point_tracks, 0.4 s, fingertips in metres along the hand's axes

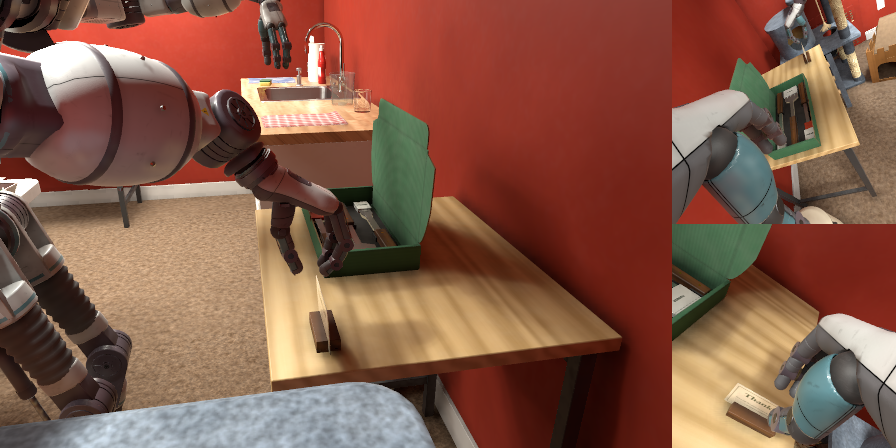R -41 60 799, 2 92 38, 98 -9 16, 23, tips 22 36 153, 30 80 155, 6 80 155. L -183 -482 1480, 1 92 38, -43 -34 84, 93, tips 22 -1 153, 30 -115 155, 5 -115 155. Base. Camera 502, -1 -92 -38
0: (306.0, 188.9, 0.753)
1: (295.5, 261.8, 0.796)
2: (322.6, 259.1, 0.802)
3 thumb: (0.022, 0.036, 0.153)
4 index: (0.030, 0.080, 0.155)
5 middle: (0.006, 0.080, 0.155)
10: (270.5, 15.5, 1.434)
11: (266.9, 58.2, 1.527)
12: (279.3, 60.9, 1.433)
13 thumb: (0.022, -0.001, 0.153)
14 index: (0.030, -0.115, 0.155)
15 middle: (0.005, -0.115, 0.155)
base: (0.000, 0.000, 0.000)

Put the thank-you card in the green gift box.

0: (307.7, 200.1, 0.744)
1: (296.1, 273.0, 0.787)
2: (323.4, 270.5, 0.794)
14 index: (0.030, -0.114, 0.155)
15 middle: (0.006, -0.115, 0.154)
